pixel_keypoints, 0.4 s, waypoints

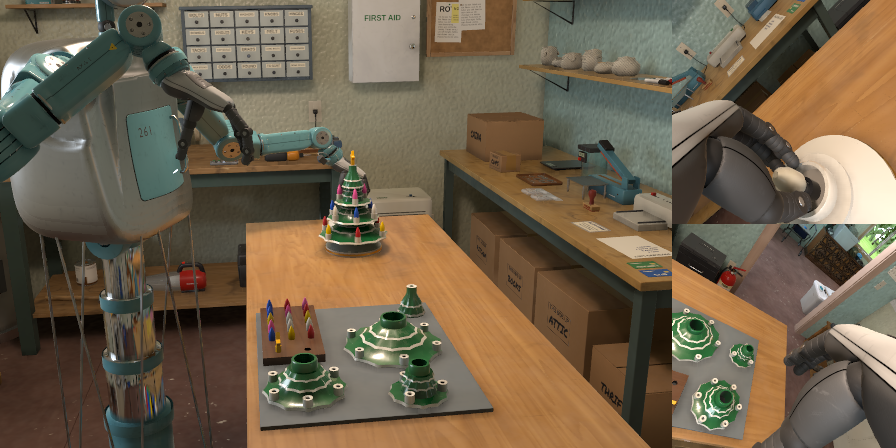R -199 -113 1159, 2 96 27, 97 6 -25, 96, tips 15 -12 123, 21 106 124, 4 106 125. L 54 -72 2196, 0 96 28, -99 4 -14, 24, tips 15 -26 124, 23 -65 125, 6 -66 125. Base. Camera 619, -2 -96 -28

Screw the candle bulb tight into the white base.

R373284500 L517406501512466492521460509t500501500i501497500m500499500 B500500500
